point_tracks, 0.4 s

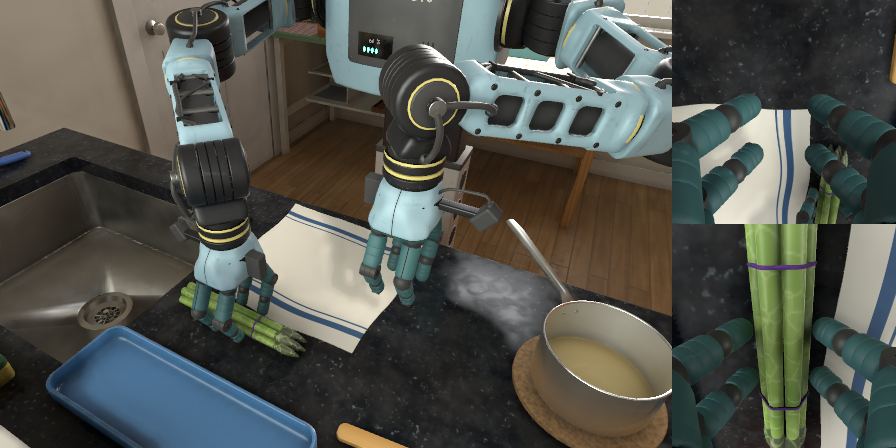R -131 123 617, 0 81 58, 51 -50 70, 36, tips 19 -27 131, 19 26 132, -19 26 132, -19 -26 132. L 76 62 529, 0 81 58, -50 50 -70, 28, tips 19 22 132, 19 -22 131, -19 -22 131, -19 22 131. Base. Camera 485, 1 -81 -58
0: (226.2, 243.9, 0.547)
1: (224.6, 326.9, 0.597)
2: (251.6, 300.4, 0.636)
3: (0.019, -0.027, 0.131)
4: (0.019, 0.026, 0.132)
5: (-0.019, 0.026, 0.132)
6: (-0.019, -0.026, 0.132)
10: (409.7, 187.5, 0.459)
11: (391.2, 288.1, 0.513)
12: (407.7, 264.1, 0.546)
13: (0.019, 0.022, 0.132)
14: (0.019, -0.022, 0.131)
15: (-0.019, -0.022, 0.131)
16: (-0.019, 0.022, 0.131)
base: (0.000, 0.000, 0.000)

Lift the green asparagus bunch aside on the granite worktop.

0: (227.3, 237.6, 0.544)
1: (230.1, 317.2, 0.600)
2: (248.6, 299.2, 0.627)
3: (0.019, -0.020, 0.130)
4: (0.019, 0.017, 0.129)
5: (-0.019, 0.017, 0.129)
6: (-0.019, -0.017, 0.129)
10: (409.6, 187.7, 0.459)
11: (391.0, 288.4, 0.512)
12: (407.7, 264.2, 0.546)
